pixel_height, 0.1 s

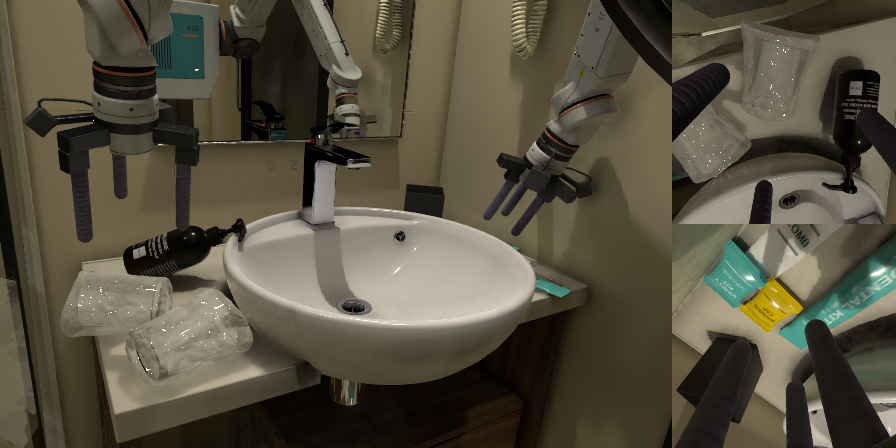R 335 265 902, -28 90 34, 55 44 -71, 51. L -247 198 598, -11 97 20, -51 -23 83, 112. Camera 361, 2 31 95, 100 -6 0

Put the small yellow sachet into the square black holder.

R502222084505515502500 L120239130497492500500
